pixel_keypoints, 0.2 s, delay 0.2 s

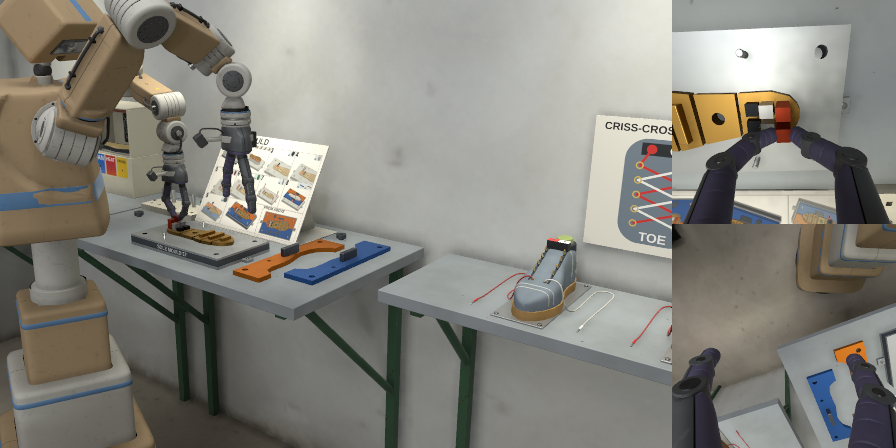R -197 -52 1402, -1 96 28, -47 -25 85, 126, tips 0 -74 146, 0 74 147. L -450 -26 1960, 0 96 27, -79 -16 59, 9, tips 0 13 145, 0 -13 146. Base. Camera 593, 0 -96 -28

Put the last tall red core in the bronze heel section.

R400372500 L339424500339485499344487502t500485493i500524488 B500500500
